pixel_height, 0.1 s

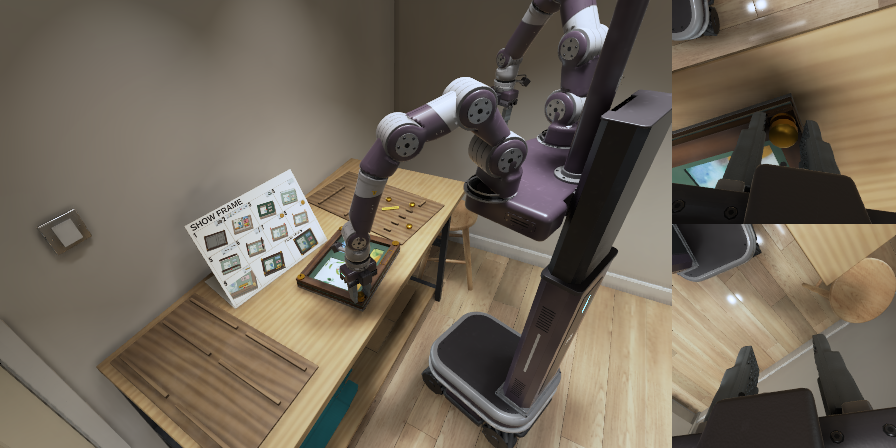R 545 552 1285, -1 100 0, -48 -1 87, 50. L -3 806 723, 0 100 0, -86 0 -50, 33. Base. Camera 870, -6 60 80, 100 9 0

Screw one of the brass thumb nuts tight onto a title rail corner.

R496122317500500500500 L359293064500443501500
